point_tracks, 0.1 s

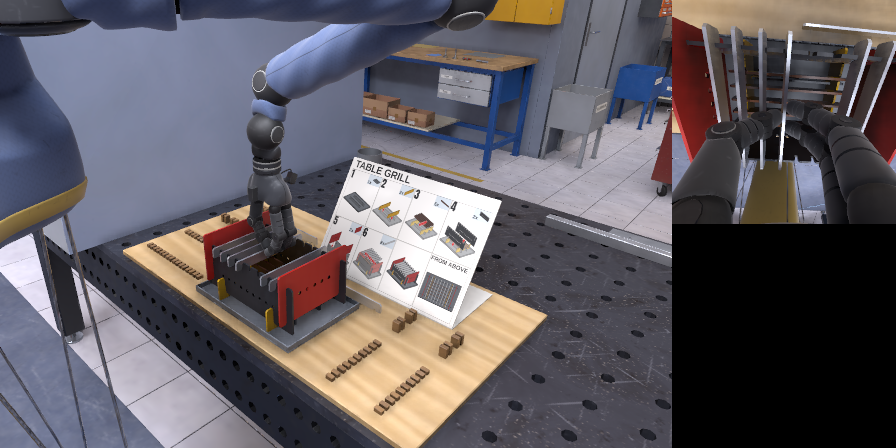R -148 47 1189, -2 90 44, 74 31 -60, 3, tips 0 -13 177, 15 12 178, -15 12 178. Base. Camera 725, 2 -90 -44
0: (267.4, 194.9, 1.137)
1: (266.3, 242.0, 1.196)
2: (272.9, 245.3, 1.183)
3: (0.000, -0.013, 0.177)
4: (0.015, 0.012, 0.178)
5: (-0.015, 0.012, 0.178)
base: (0.000, 0.000, 0.000)

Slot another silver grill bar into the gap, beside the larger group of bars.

0: (267.4, 186.2, 1.131)
1: (265.2, 233.6, 1.192)
2: (273.8, 237.8, 1.174)
3: (0.000, -0.017, 0.177)
4: (0.015, 0.017, 0.178)
5: (-0.015, 0.017, 0.178)
